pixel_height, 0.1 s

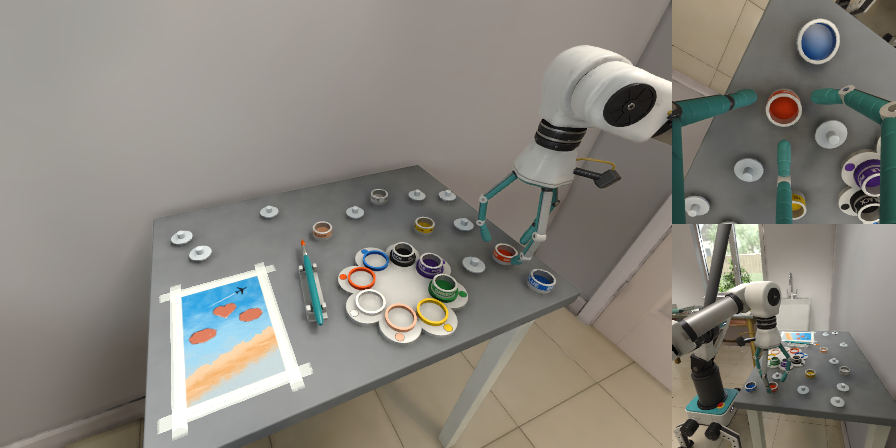R 330 404 455, 0 100 0, -92 0 -40, 63, tips 0 -38 200, 33 19 199, -33 19 200. Base. Camera 441, 1 62 79, 100 -1 0

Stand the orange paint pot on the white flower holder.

R507247029500500500494t500506500i495497500m505497500 B500500500
